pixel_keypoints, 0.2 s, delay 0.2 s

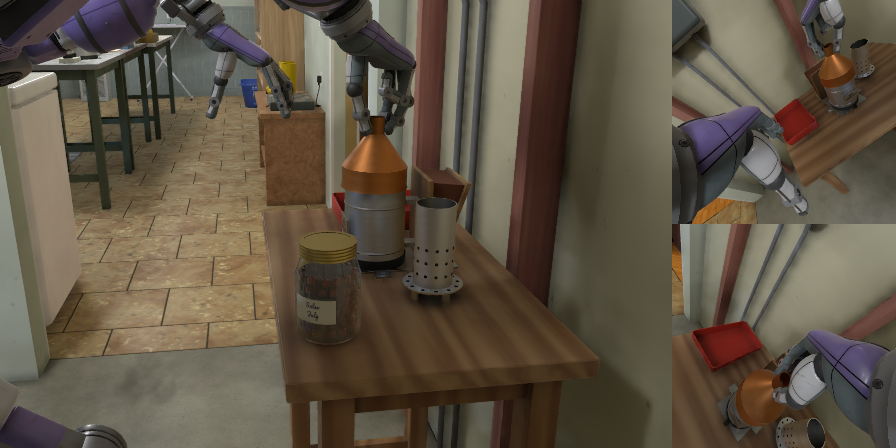R 55 -133 867, 0 95 32, 83 -18 53, 15, tips 15 30 124, 24 60 125, 6 59 125, -10 43 56. L -140 -181 1047, 0 95 32, -100 3 -8, 96, tips 15 12 123, 21 -106 124, 4 -106 125, -13 -107 122. Base. Camera 343, 0 -95 -32

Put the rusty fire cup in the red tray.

R542203497534345502546343493t502516495i498491497m500493497r500500500 L411215496t500498500i500503501m500503500r500503500 B500500500
